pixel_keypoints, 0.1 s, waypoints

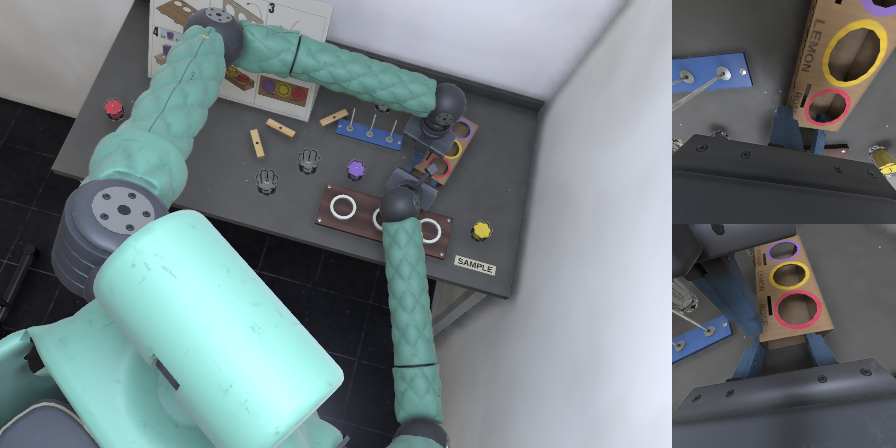R 213 -121 1512, 36 -40 84, 85 51 -12, 54. L 200 -162 1497, -17 46 87, 84 54 -12, 0. Base. Camera 1349, 10 -36 -93

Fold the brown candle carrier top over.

R573453504573418504597439505 L597358498585404498578398498 B500500500
